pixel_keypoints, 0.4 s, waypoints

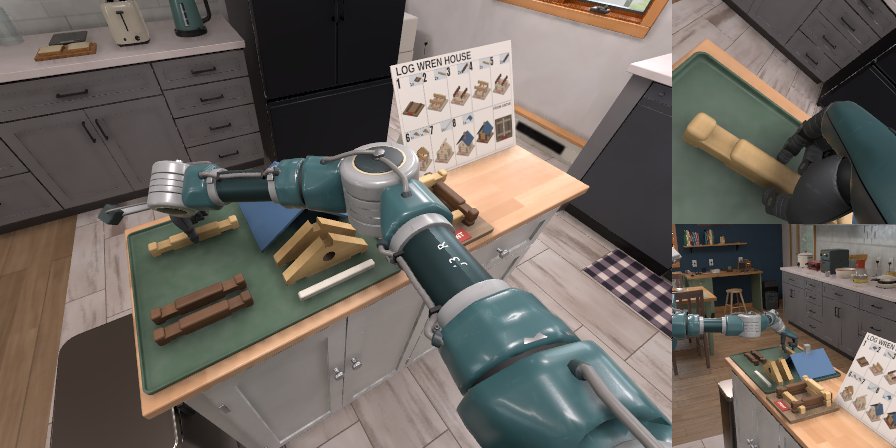R -316 18 676, -1 69 72, -48 -64 60, 13, tips 15 27 124, 16 67 125, 6 43 74, -10 40 66, -21 39 59. Base. Head -18 46. Camera 1450, 0 -69 -73

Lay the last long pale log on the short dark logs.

R337449500359516504356506497t500505500i500496500m500500500r500500500l500500500 B500500500 E500500
